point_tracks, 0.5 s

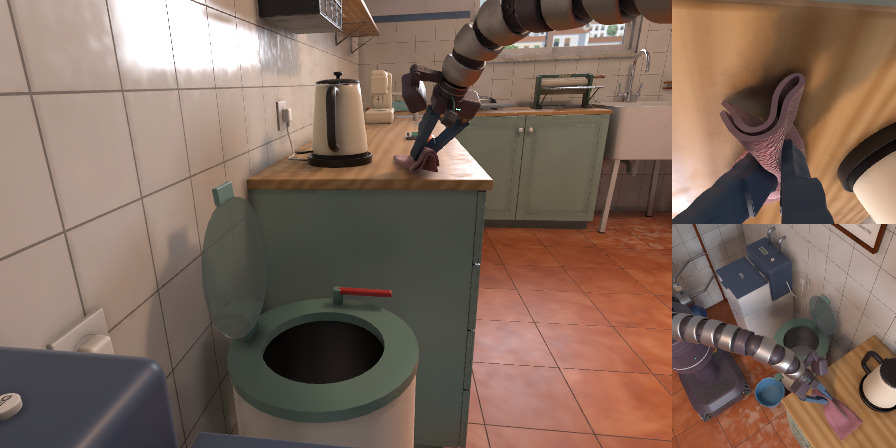R 204 -176 1052, -23 60 76, -97 -14 -18, 7. Camera 1048, -3 -95 -31
0: (437.2, 113.3, 0.960)
1: (422.3, 153.0, 1.054)
2: (412.0, 151.1, 1.049)

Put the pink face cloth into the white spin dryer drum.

0: (427.0, 76.5, 0.880)
1: (411.2, 123.0, 0.973)
2: (403.2, 122.4, 0.968)
